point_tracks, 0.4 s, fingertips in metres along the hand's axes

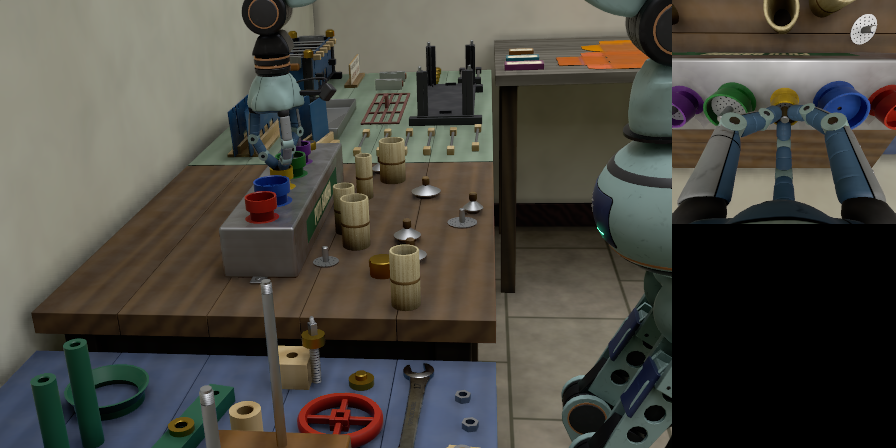R -94 -110 1497, 6 93 35, -63 31 -71, 9, tips 0 -12 146, 12 7 147, -11 6 147. Base. Camera 1352, -6 -93 -35
0: (273.7, 89.5, 1.455)
1: (285.5, 156.6, 1.508)
2: (274.1, 161.0, 1.487)
3 thumb: (0.000, -0.012, 0.146)
4 index: (0.012, 0.007, 0.147)
5 middle: (-0.011, 0.006, 0.147)
base: (0.000, 0.000, 0.000)

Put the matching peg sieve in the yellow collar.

0: (273.6, 89.7, 1.455)
1: (288.3, 155.7, 1.513)
2: (271.1, 162.4, 1.482)
3 thumb: (0.000, -0.021, 0.147)
4 index: (0.017, 0.010, 0.147)
5 middle: (-0.018, 0.010, 0.147)
